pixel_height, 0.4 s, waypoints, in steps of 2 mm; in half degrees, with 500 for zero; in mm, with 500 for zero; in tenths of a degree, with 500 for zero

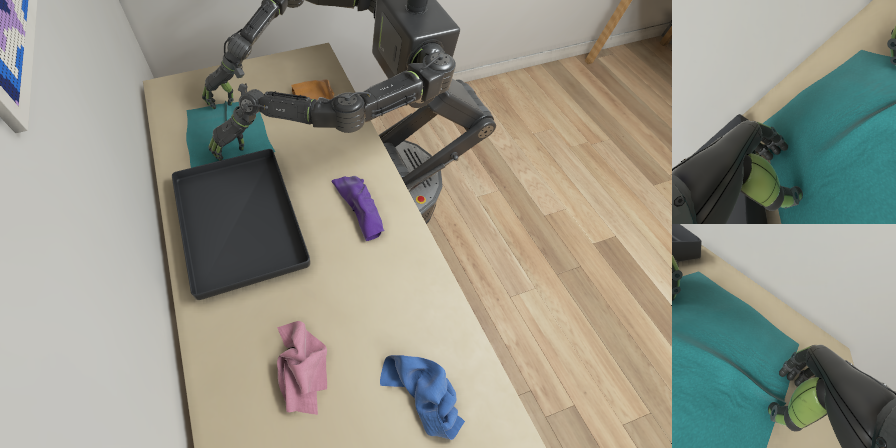R -413 1040 1154, 0 100 -7, -97 -1 -26, 42, tips 16 20 124, 21 76 125, 4 79 125, -13 75 122, -27 77 109. L -353 1040 933, -2 100 1, 96 2 26, 57, tips 15 -10 125, 21 -81 125, 4 -83 126, -12 -80 122, -27 -82 109. Base. Camera 1835, 0 85 52, 100 0 0

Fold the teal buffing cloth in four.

R221103396500499500513t499491501i500505500m500503500r500506500l500506500 L229149396500501501484t501490499i500506500m500505500r500504500l500504500 B499500500
